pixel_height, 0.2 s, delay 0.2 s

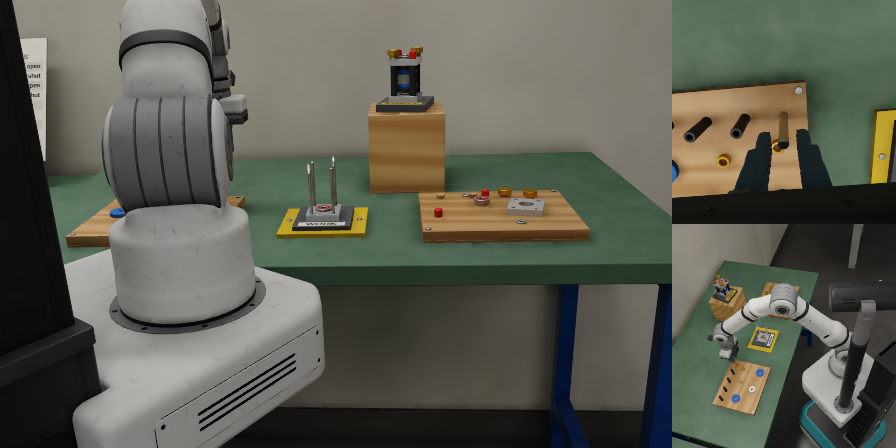R -230 283 1207, 0 100 1, 100 0 -8, 22. Base. Camera 383, -1 33 95, 100 4 0

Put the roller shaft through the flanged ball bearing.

R220167087500500500500 B500500500
